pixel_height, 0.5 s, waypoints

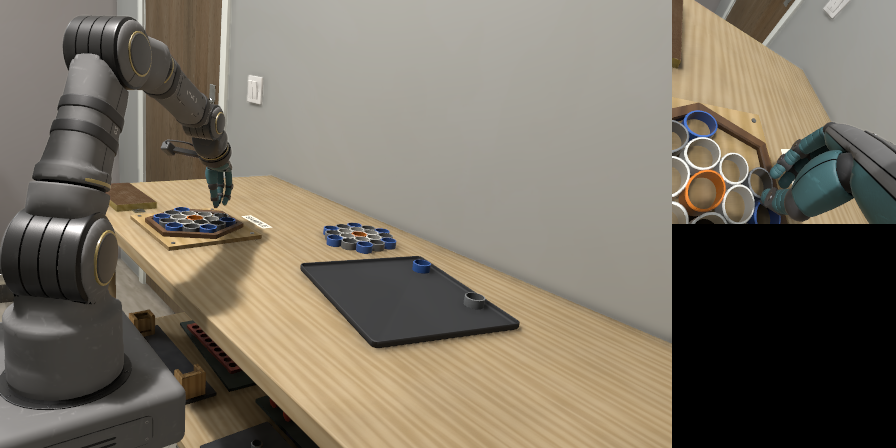R -221 312 1147, 0 100 6, 21 -6 98, 11, tips 13 27 105, 17 51 105, 4 51 106. Base. Camera 374, 3 28 96, 100 -10 0

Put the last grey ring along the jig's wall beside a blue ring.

R300221064498538501501t500500500i500500500m500500500 B500500500
